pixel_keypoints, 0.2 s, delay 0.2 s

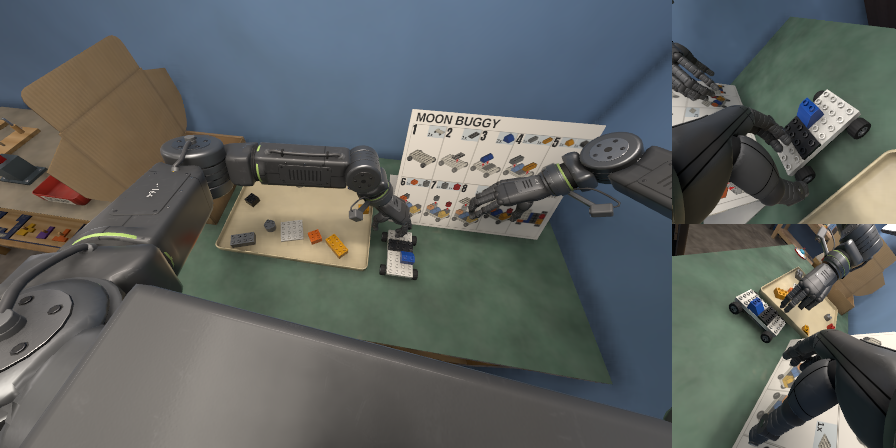R 374 -19 533, 1 52 86, -99 -10 7, 80, tips 13 -7 104, 18 85 106, 3 85 106, -11 86 102, -23 83 88. L 131 15 571, -6 50 86, -97 -22 6, 43, tips 13 -11 104, 19 -67 105, 5 -67 105, -9 -33 55, -18 -33 50. Camera 577, 0 -52 -86

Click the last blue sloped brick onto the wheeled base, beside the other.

R692436500679490500632484501t500500500i500501500m500500500r500500500l500502499 L540417614513453590537466600t500501500i500500500m499500500r500500500l500500499
